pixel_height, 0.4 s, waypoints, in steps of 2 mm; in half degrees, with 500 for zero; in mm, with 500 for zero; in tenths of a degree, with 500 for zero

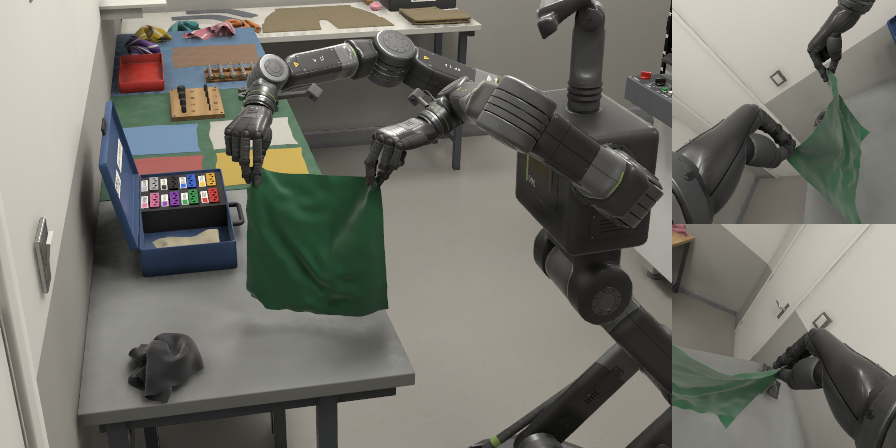R -160 651 1540, -8 93 -36, -20 -37 -91, 0, tips 16 43 124, 24 52 126, 5 44 124, -10 43 56, -22 42 51. L 65 646 1507, -40 89 -24, 75 47 47, 0, tips 15 -40 125, 24 -47 125, 8 -49 127, -10 -43 56, -22 -42 51. Base. Camera 1808, 0 44 90, 100 1 0

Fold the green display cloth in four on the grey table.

R255174576502489500500t501520491i496486494m500494496r500500500l500500500 L378170580506490492501t502480492i496508496m497512493r499501500l500500500 B500500500
